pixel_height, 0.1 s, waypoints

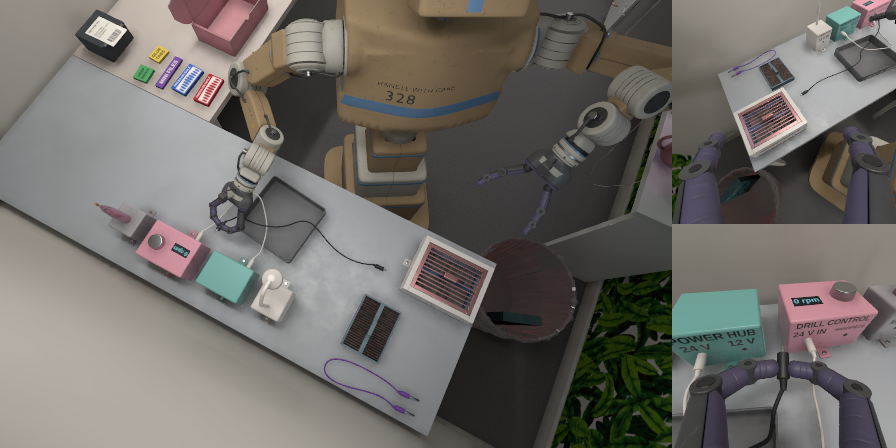R -310 997 251, -53 56 -64, -77 0 64, 7, tips 0 -13 130, 0 11 131. L 398 778 253, -51 73 -45, -58 9 81, 126, tips 0 75 146, 0 -74 147. Base. Camera 1087, 2 97 26, 100 -2 0

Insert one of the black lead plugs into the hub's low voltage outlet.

R226233076507490494493t500514490i500480487 L503204310 B500501500
